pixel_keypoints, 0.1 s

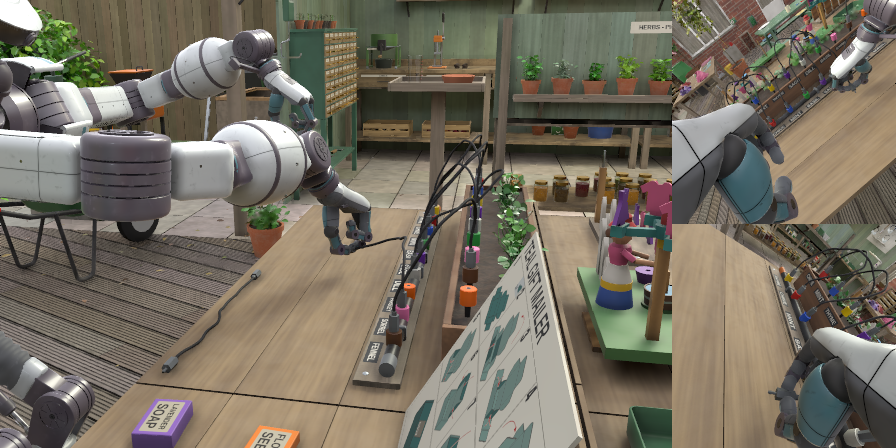R 33 64 1398, 11 98 19, 74 -20 64, 0, tips 22 43 132, 28 69 134, 9 55 80. L -108 -216 1676, 0 96 28, -92 -11 38, 9, tips 24 -37 133, 26 -80 135, 9 -54 93. Base. Camera 499, -1 -96 -28

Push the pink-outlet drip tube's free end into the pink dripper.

R509460500511545500518542500t508527484i505475484m500501499 L455299500451370500462371500t500500500i500500500m500500500
